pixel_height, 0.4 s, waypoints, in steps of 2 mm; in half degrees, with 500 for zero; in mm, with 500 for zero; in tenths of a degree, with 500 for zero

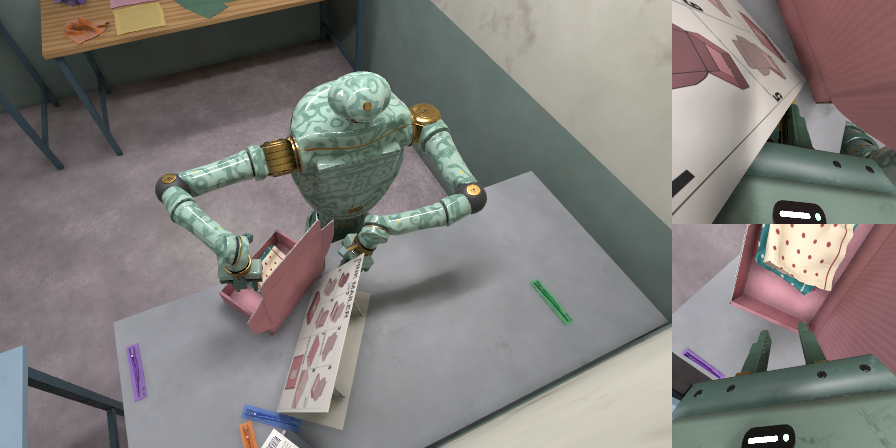R -247 1054 474, -1 100 -1, 100 1 7, 39. L 32 1121 560, -43 88 -18, -37 1 93, 13. Base. Camera 2039, 1 84 55, 100 -1 0

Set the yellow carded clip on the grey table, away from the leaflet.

R246286492500500500500 L339275448502500500497 B500500500
